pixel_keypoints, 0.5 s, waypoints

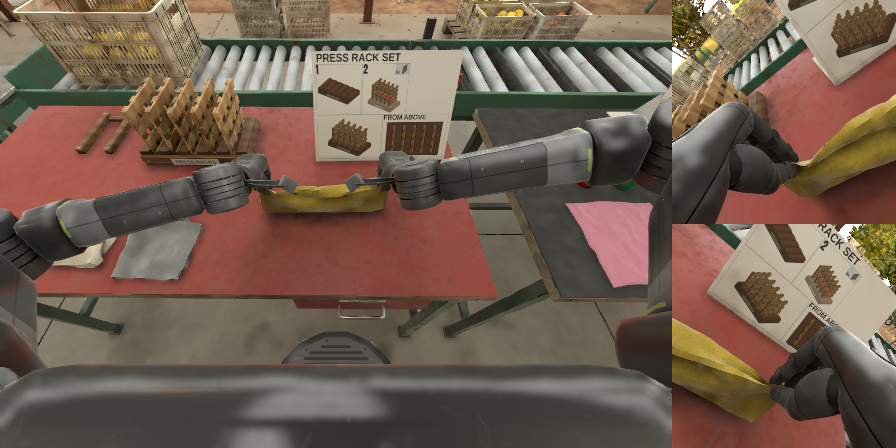R 115 -96 634, 0 34 94, -2 -94 34, 0, tips 16 40 124, 22 52 126, 4 49 125, -13 47 122, -28 49 110. L -170 -90 631, -1 34 94, 2 94 -34, 0, tips 13 -40 125, 21 -50 126, 4 -52 126, -12 -47 122, -28 -49 109. Base. Head 0 57. Camera 1415, 0 -53 -85

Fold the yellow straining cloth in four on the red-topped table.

R556441505546478508545466507t506542473i496471485m501487493r500500500l500500500 L416446504431481509431469507t508455471i496526486m501515492r500500500l500500500 B500500500 E501500
